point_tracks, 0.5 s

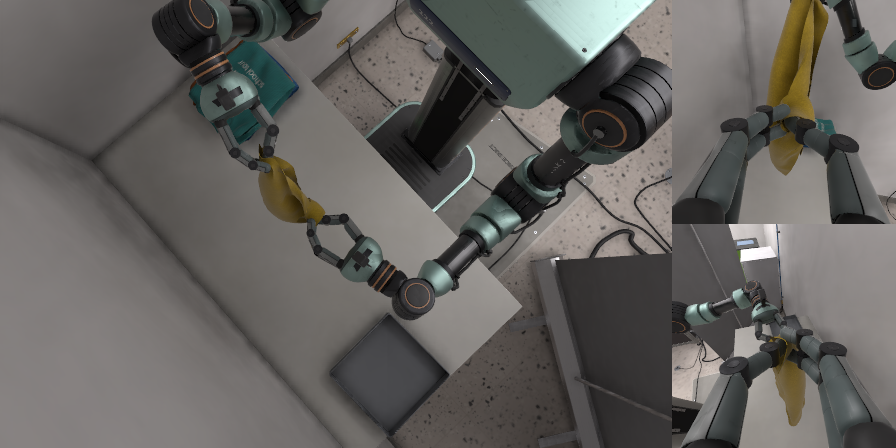R -118 -105 783, 45 82 35, -86 50 -6, 0, tips 0 -2 144, 12 4 148, -12 4 146. L -41 1 919, -79 -60 15, 61 -79 9, 0, tips 0 9 144, 12 -1 145, -12 -3 143. Base. Camera 1322, 0 -10 -99
0: (225.2, 93.4, 0.741)
1: (269.2, 156.8, 0.784)
2: (258.7, 162.8, 0.783)
3: (0.000, -0.002, 0.144)
4: (0.012, 0.004, 0.148)
5: (-0.012, 0.004, 0.146)
10: (363.1, 261.3, 0.902)
11: (317.1, 219.5, 0.920)
12: (310.7, 227.6, 0.918)
13: (0.000, 0.009, 0.144)
14: (0.012, -0.001, 0.145)
15: (-0.012, -0.003, 0.143)
base: (0.000, 0.000, 0.000)

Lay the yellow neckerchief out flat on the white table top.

0: (225.0, 93.1, 0.740)
1: (269.3, 156.5, 0.783)
2: (258.5, 162.6, 0.782)
3: (0.000, 0.025, 0.126)
4: (0.012, -0.021, 0.133)
5: (-0.012, -0.017, 0.134)
10: (362.7, 259.9, 0.904)
11: (322.6, 211.0, 0.925)
12: (304.7, 233.8, 0.920)
13: (0.000, 0.035, 0.146)
14: (0.012, -0.034, 0.146)
15: (-0.012, -0.030, 0.146)
